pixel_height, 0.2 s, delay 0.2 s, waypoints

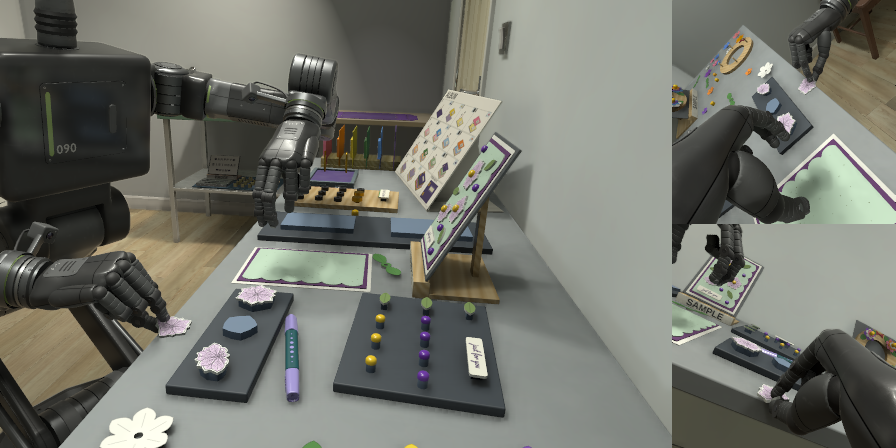R -208 307 533, 70 71 12, 72 -68 -15, 0, tips 13 30 124, 18 43 122, 7 45 63, -10 43 56, -22 42 51. L -81 222 705, -1 100 -4, 28 4 96, 66, tips 15 -6 125, 24 -87 125, 6 -87 125, -10 -40 66, -21 -39 59. Base. Camera 325, 1 32 95, 100 -3 0

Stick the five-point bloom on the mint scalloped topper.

R163312022503500515500t507522493i501492496m500500500r500500500l501499501 L279210103500499500499t500500499i500500500m500500500r500500499l500500500 B500500500
